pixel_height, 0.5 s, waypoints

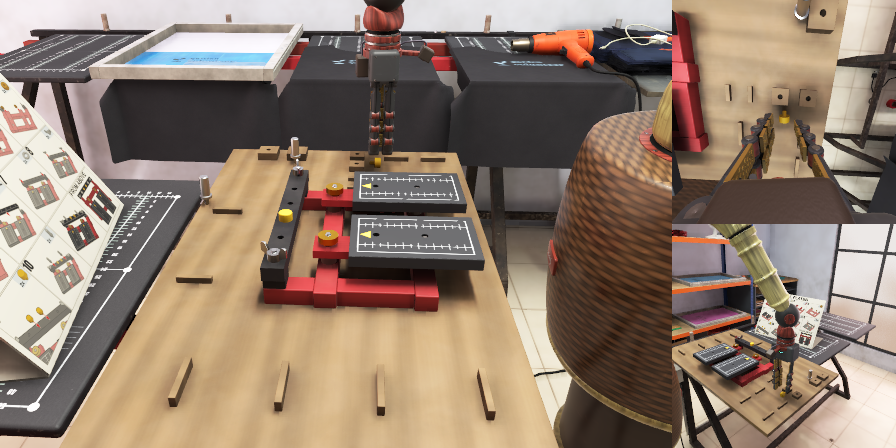R 82 389 1010, 0 100 0, -5 0 100, 33. Camera 461, 0 50 87, 100 1 0

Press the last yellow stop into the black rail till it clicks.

R379143065500501500496
